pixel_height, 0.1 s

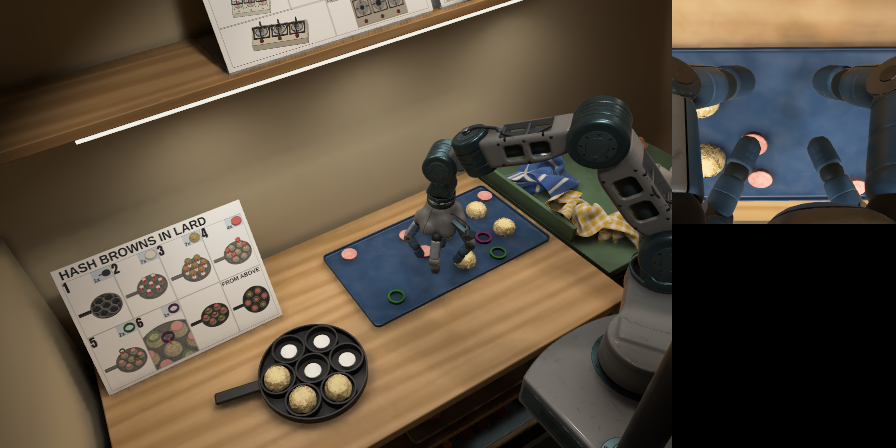R 153 903 895, 0 100 0, -96 0 29, 65, tips 0 -42 157, 42 0 157, 0 42 157, -42 0 158. Base. Camera 1024, -6 66 75, 100 9 0

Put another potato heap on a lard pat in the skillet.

R450241119500500500500t500500500i500500500m500500500r499500500
